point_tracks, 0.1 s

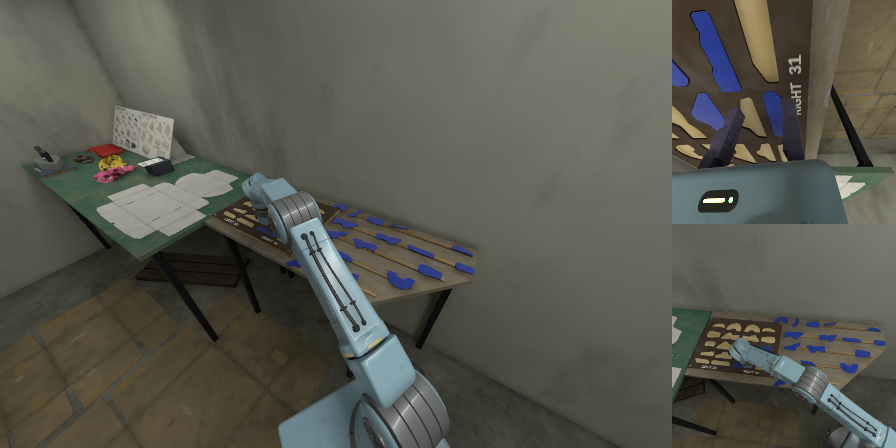R -254 28 874, 3 77 64, -43 59 -68, 48. Head -26 38. Camera 620, 0 -79 -62
0: (262.3, 204.9, 0.797)
1: (275.1, 224.9, 0.897)
2: (264.2, 235.5, 0.851)
head: (-0.456, 0.663)

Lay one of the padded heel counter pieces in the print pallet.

0: (264.0, 210.1, 0.767)
1: (278.6, 228.3, 0.870)
2: (270.7, 241.1, 0.824)
